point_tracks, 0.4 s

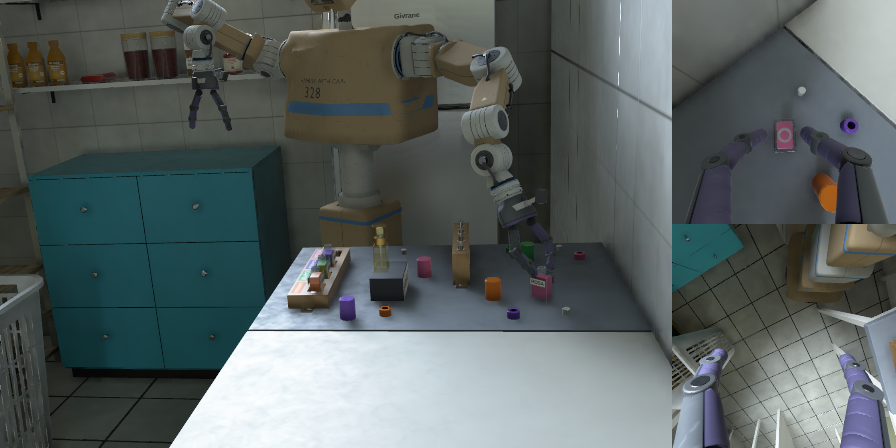R -349 -275 2082, 7 96 27, 78 11 -62, 126, tips 0 -74 146, 0 74 147. L 406 83 1487, 39 91 -14, -76 23 -61, 38, tips 0 27 146, 0 -27 147. Base. Camera 581, -7 -96 -27
0: (203.7, 79.9, 2.050)
1: (191.6, 122.9, 2.127)
2: (227.2, 124.5, 2.037)
3: (0.000, -0.074, 0.146)
4: (0.000, 0.074, 0.147)
10: (514.5, 209.9, 1.504)
11: (531.1, 269.0, 1.470)
12: (548.4, 261.3, 1.505)
13: (0.000, 0.027, 0.146)
14: (0.000, -0.027, 0.147)
base: (0.000, 0.000, 0.000)

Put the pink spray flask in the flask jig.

0: (203.7, 79.9, 2.050)
1: (191.7, 122.9, 2.128)
2: (227.3, 124.5, 2.037)
10: (514.5, 219.4, 1.509)
11: (533.0, 277.6, 1.479)
12: (546.5, 271.4, 1.506)
13: (0.000, 0.020, 0.146)
14: (0.000, -0.020, 0.147)
